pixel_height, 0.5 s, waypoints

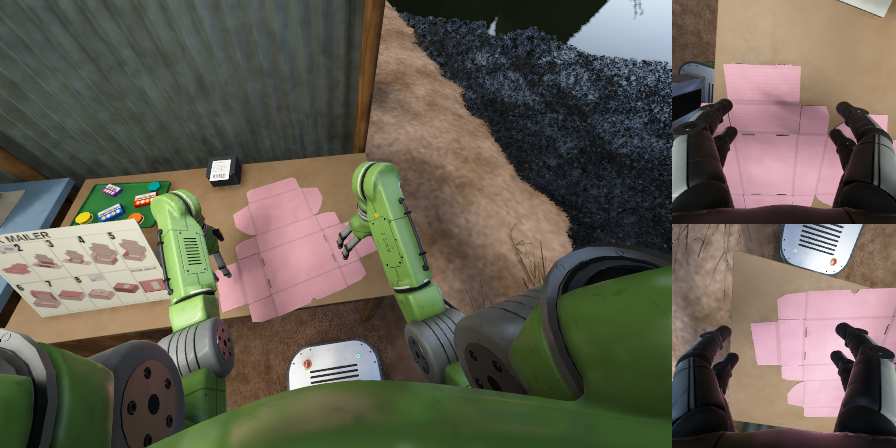R 81 609 311, 1 100 -1, -92 1 -38, 117, tips 18 -67 147, 18 66 147, -18 66 147, -18 -66 147. L -365 684 297, -5 100 -2, -39 0 92, 116, tips 18 66 147, 18 -66 147, -18 -66 147, -18 66 147. Base. Camera 820, 0 85 52, 100 0 0

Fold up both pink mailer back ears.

R359232188500456499487t500506500i500492500m500492500r500508500 L218254121500500500487t500494500i500508500m500508500r500492500 B500500500
